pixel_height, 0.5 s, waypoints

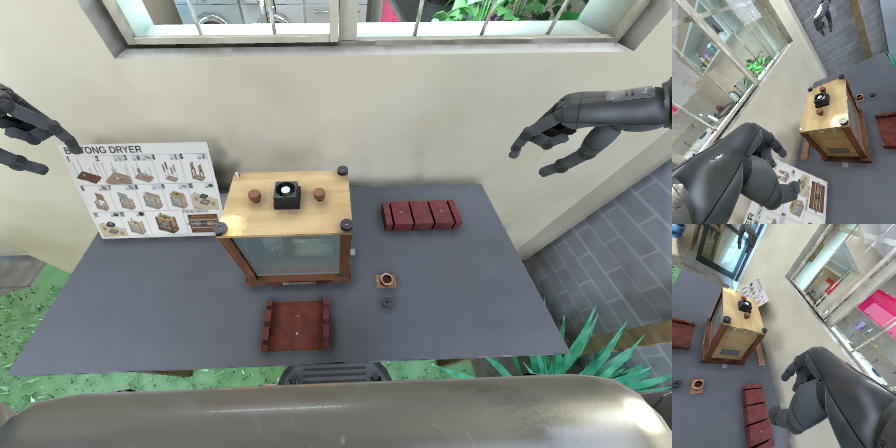R 329 268 319, -18 98 12, -81 -22 55, 25, tips 14 19 124, 15 74 125, 6 43 74, -10 40 66, -21 39 60. L -437 245 300, 16 98 12, -79 20 -58, 24, tips 16 -20 124, 15 -74 126, 7 -43 74, -10 -40 66, -21 -39 60. Base. Head -2 54. Camera 669, 0 82 57, 100 0 0

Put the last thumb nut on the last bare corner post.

R532159401500500500499t500499500i500500500m500500500l499500500 L118137424487500518501t500500500i500500500m500500500l500500500 B500500500 E500500
